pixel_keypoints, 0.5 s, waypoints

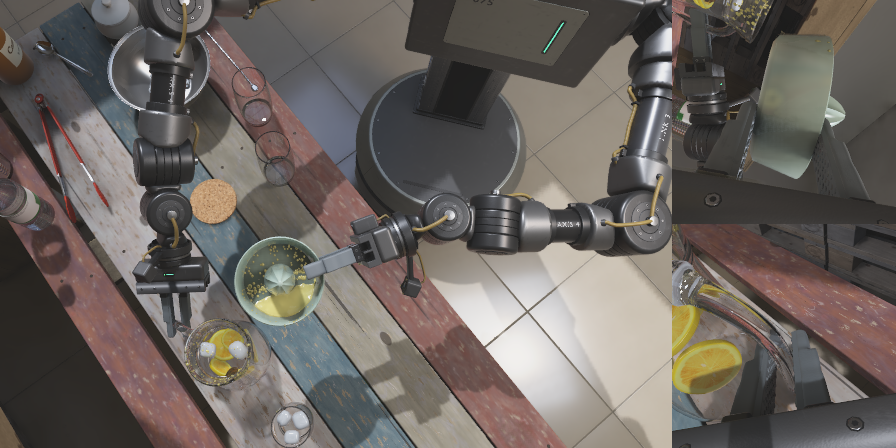R -267 178 959, 3 97 26, -100 4 -2, 14. L -35 66 831, -93 35 -8, 8 0 -100, 42. Camera 1073, 0 -26 -97

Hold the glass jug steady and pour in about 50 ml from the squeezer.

R336555499351654499335654500 L551523500476567505475563493
